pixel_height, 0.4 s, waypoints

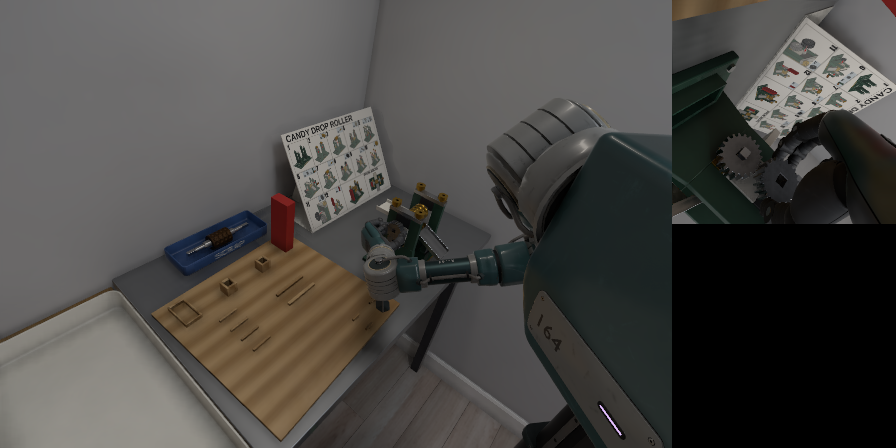R 207 564 737, 67 0 75, -73 24 65, 36, tips 16 19 124, 24 70 125, 6 70 125, -10 43 56, -22 42 51. Base. Camera 703, 6 60 80, 99 -11 0

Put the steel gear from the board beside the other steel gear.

R394228138502500502485t502531491i498485496m500485494r500500500l500500500 B500500500
